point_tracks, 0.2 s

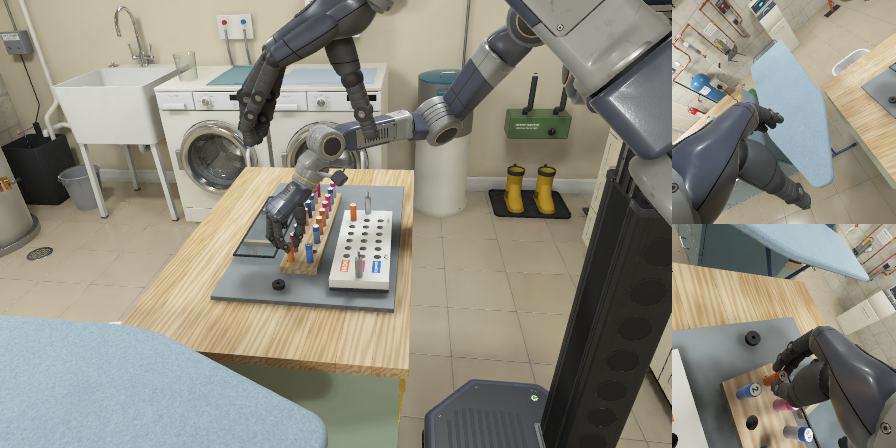R -103 44 1027, 4 86 50, -86 29 -42, 10, tips 15 34 125, 24 58 126, 6 59 126, -10 40 66, -21 39 59. L -23 -99 480, 5 86 51, 99 3 -15, 96, tips 15 12 123, 21 -106 124, 4 -106 125, -13 -107 122, -28 -104 102. Base. Camera 627, -5 -86 -50
0: (283.5, 194.7, 0.967)
1: (294.8, 240.8, 1.034)
2: (282.8, 244.9, 1.021)
3: (0.015, 0.034, 0.125)
4: (0.024, 0.058, 0.126)
5: (0.006, 0.059, 0.126)
6: (-0.010, 0.040, 0.066)
7: (-0.021, 0.039, 0.059)
10: (302.5, -0.3, 0.419)
11: (368.3, 127.4, 0.471)
12: (258.8, 127.5, 0.488)
13: (0.015, 0.012, 0.123)
14: (0.021, -0.106, 0.124)
15: (0.004, -0.106, 0.125)
16: (-0.013, -0.107, 0.122)
17: (-0.028, -0.104, 0.102)
base: (0.000, 0.000, 0.000)

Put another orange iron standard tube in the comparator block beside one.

0: (283.5, 194.8, 0.967)
1: (292.9, 241.5, 1.032)
2: (284.8, 244.3, 1.023)
3: (0.016, 0.044, 0.121)
4: (0.023, 0.056, 0.124)
5: (0.006, 0.054, 0.123)
6: (-0.010, 0.040, 0.064)
7: (-0.020, 0.039, 0.056)
10: (302.8, -0.4, 0.419)
11: (368.4, 127.3, 0.471)
12: (258.8, 127.3, 0.488)
